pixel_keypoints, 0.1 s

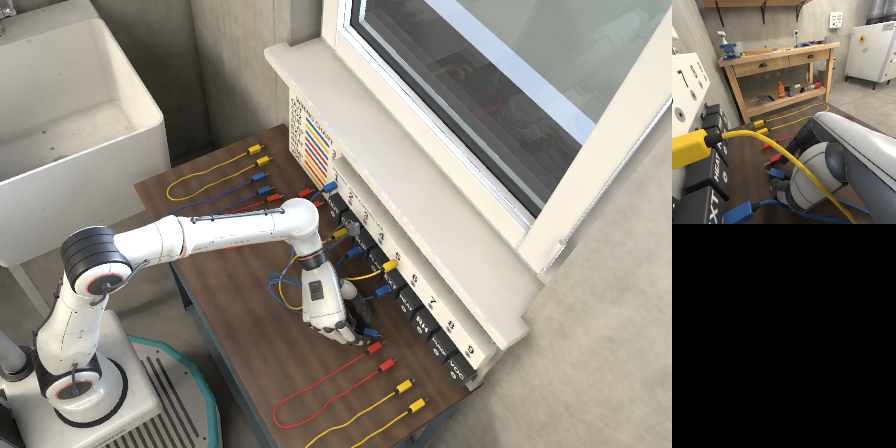R 67 234 1312, 59 52 62, -15 82 -55, 16, tips 21 40 176, 22 92 178, 9 62 106, -14 57 93, -31 56 84. Base. Camera 1248, 7 -55 -83

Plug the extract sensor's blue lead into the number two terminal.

R497620507529646506527664508t500501501i500500500m500500500r500500500l501499501 B500500500
